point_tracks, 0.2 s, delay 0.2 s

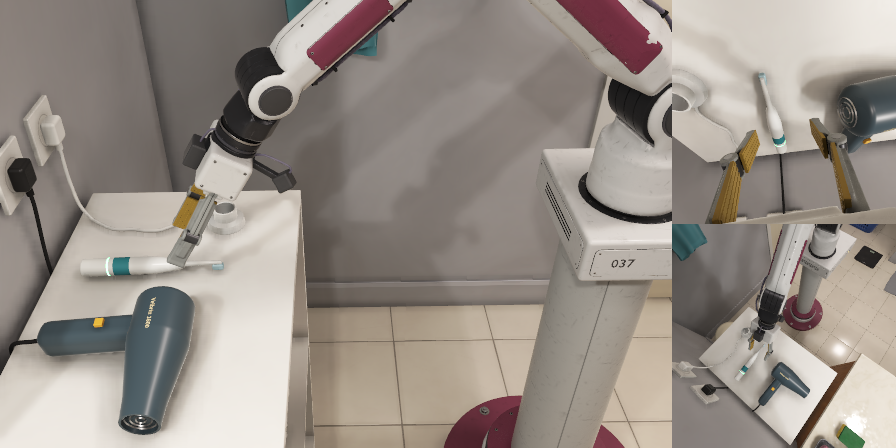R -227 18 981, -51 71 49, 10 61 -78, 75. Camera 684, -1 -80 -60
0: (214.8, 174.7, 0.922)
1: (183.5, 215.7, 1.018)
2: (178.0, 256.3, 0.944)

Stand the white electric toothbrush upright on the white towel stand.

0: (194.3, 175.5, 0.941)
1: (163.0, 213.5, 1.037)
2: (152.2, 252.4, 0.961)
